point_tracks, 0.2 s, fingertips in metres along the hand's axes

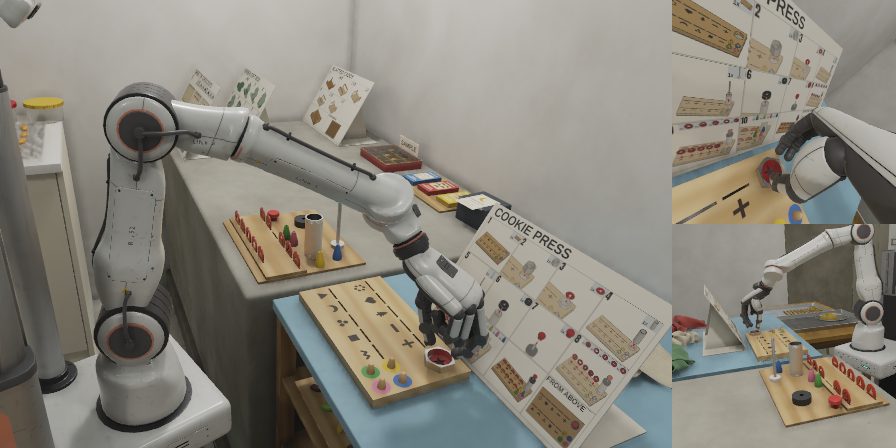R 204 219 1004, -5 90 43, 89 24 -39, 33, tips 21 40 177, 33 94 178, 9 94 178, -14 57 94, -30 55 84. Base. Camera 1520, 6 -90 -44
0: (453.2, 285.2, 0.953)
1: (430.4, 335.5, 1.015)
2: (457.7, 344.5, 0.994)
3 thumb: (0.021, 0.040, 0.177)
4 index: (0.033, 0.094, 0.178)
5 middle: (0.009, 0.094, 0.178)
6 ring: (-0.014, 0.057, 0.094)
7 little: (-0.030, 0.055, 0.084)
base: (0.000, 0.000, 0.000)

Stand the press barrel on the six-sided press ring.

0: (454.6, 278.7, 0.948)
1: (431.5, 329.6, 1.009)
2: (459.1, 338.7, 0.988)
4 index: (0.034, 0.093, 0.178)
5 middle: (0.009, 0.093, 0.178)
6 ring: (-0.014, 0.057, 0.093)
7 little: (-0.029, 0.056, 0.083)
